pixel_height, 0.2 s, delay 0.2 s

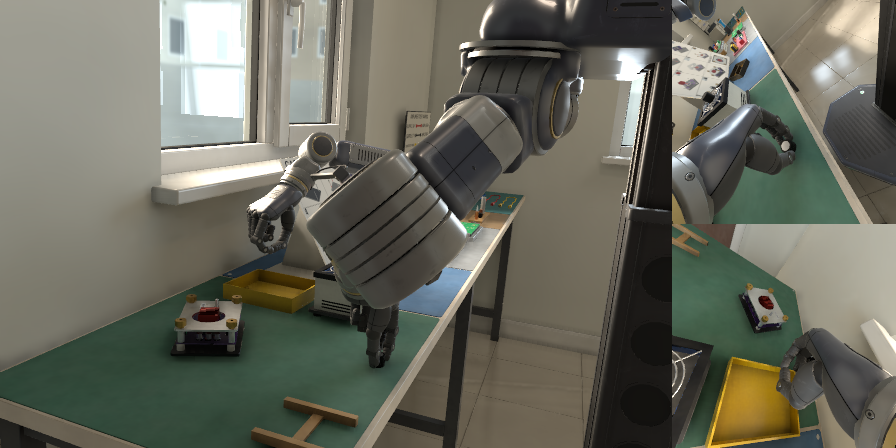R -112 290 1051, -6 100 -7, -69 -9 -71, 0, tips 16 40 106, 19 51 108, 7 44 68, -10 41 60, -21 40 55. L 84 368 799, 0 100 0, -39 0 -92, 14, tips 15 -32 124, 24 -61 126, 7 -61 126, -10 -40 62, -21 -40 55. Base. Camera 386, 1 21 98, 100 -5 0

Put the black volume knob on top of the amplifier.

R269254096t501501500i500498499m500500500r500500500l500500499 L376348026500498500486t501484495i498508497m499509496r500499495l500499497 B500500500
